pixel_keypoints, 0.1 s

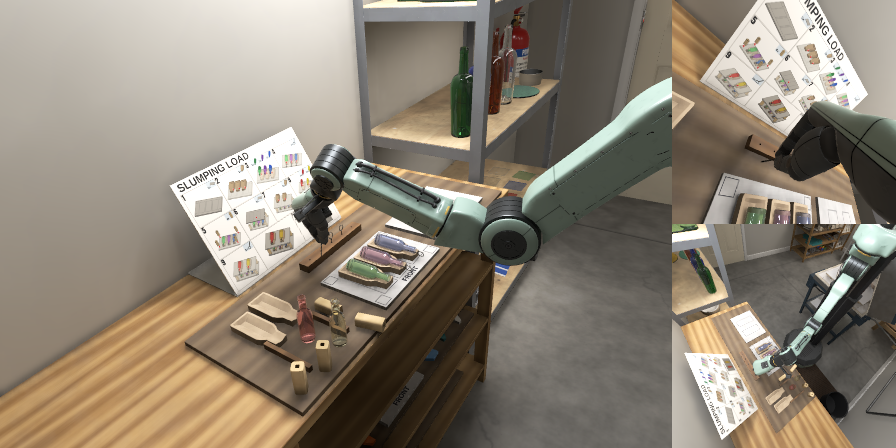R -36 30 1125, 26 74 61, -62 -36 70, 0, tips 19 48 148, 23 60 150, 8 53 79, -14 50 70. Base. Camera 697, -10 -86 -50

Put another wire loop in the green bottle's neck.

R488454492497523483493517485t501505498i501496499m500500500r500500500 B500500500
